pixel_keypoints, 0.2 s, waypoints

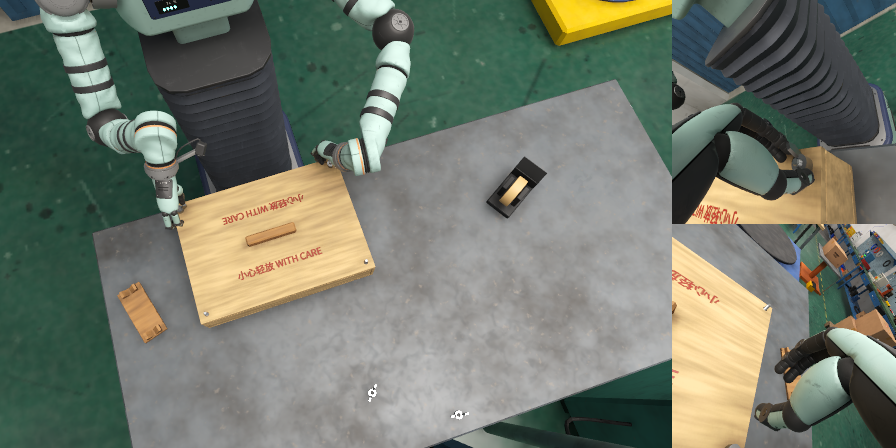R -344 -28 1119, -2 31 95, -5 95 -31, 35, tips 13 16 104, 18 63 105, 3 63 105. L -15 -151 1250, -1 31 95, 82 54 -17, 23, tips 18 -23 105, 15 -59 105, 3 -58 105. Base. Camera 2091, 1 -31 -95

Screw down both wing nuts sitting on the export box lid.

R328450500346461501342499499t500500500i500500500m500500500 L494372500504413500484400500t493509500i502496500m500495500 B500500500
